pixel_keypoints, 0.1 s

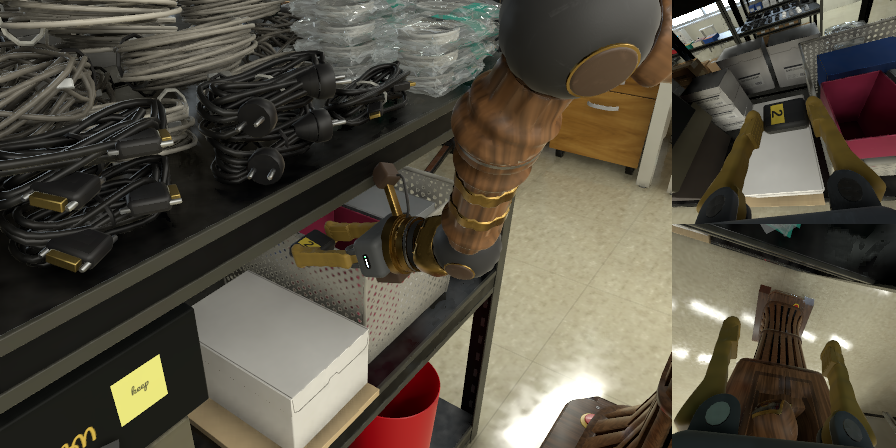R 315 -238 810, 2 86 51, 63 -40 67, 100. L -20 26 761, -77 2 64, 58 -42 70, 55. Camera 662, -1 -86 -51

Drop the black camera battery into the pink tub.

R742120500708256500740229500 L583499538521476528492506540
